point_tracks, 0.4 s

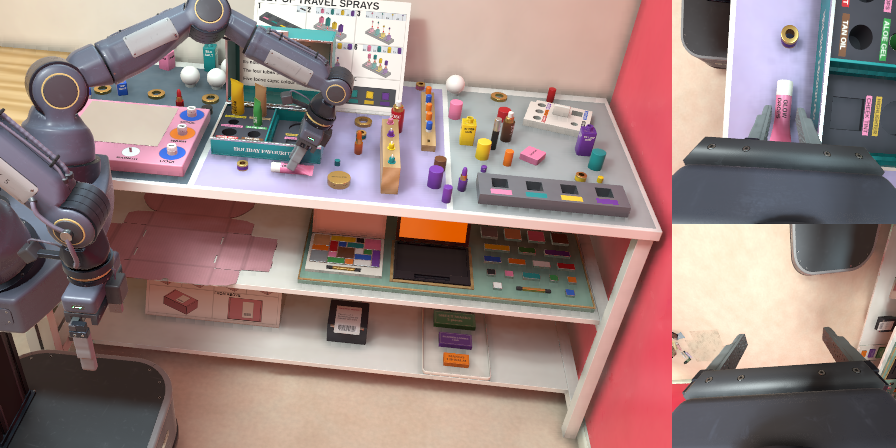R -354 165 1112, -5 79 60, 8 -60 80, 110. L -100 -151 1730, -46 68 57, 9 -60 79, 35. Base. Camera 1749, 5 -79 -61
0: (89.8, 272.1, 1.040)
1: (86.9, 363.8, 1.061)
2: (115.8, 302.3, 1.164)
10: (315.5, 120.6, 1.662)
11: (294.3, 152.9, 1.752)
12: (291.1, 165.3, 1.708)
base: (0.000, 0.000, 0.000)

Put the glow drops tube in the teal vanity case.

0: (89.6, 272.2, 1.040)
1: (86.7, 363.9, 1.061)
2: (115.7, 302.3, 1.164)
10: (312.6, 127.6, 1.674)
11: (291.7, 159.4, 1.764)
12: (288.5, 171.8, 1.721)
